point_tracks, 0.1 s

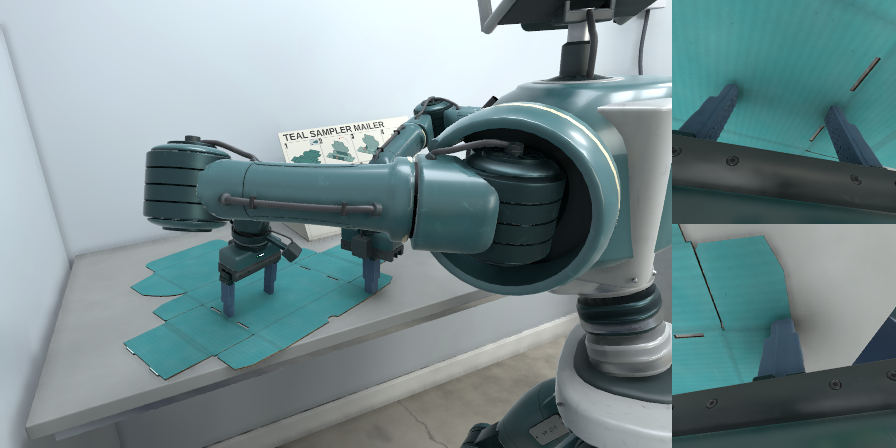R 69 120 877, 2 94 35, 80 19 -56, 0. L -164 141 861, -11 88 45, -61 30 -73, 90. Base. Camera 421, -7 -94 -33
0: (370.8, 227.1, 0.836)
1: (366.0, 283.6, 0.883)
2: (374.7, 286.3, 0.872)
10: (250.3, 242.5, 0.807)
11: (225.9, 309.6, 0.821)
12: (269.5, 285.4, 0.901)
base: (0.000, 0.000, 0.000)

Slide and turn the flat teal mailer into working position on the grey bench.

0: (379.9, 229.1, 0.843)
1: (375.4, 285.1, 0.890)
2: (384.5, 287.5, 0.879)
10: (260.1, 249.1, 0.798)
11: (237.9, 318.5, 0.809)
12: (278.0, 291.6, 0.893)
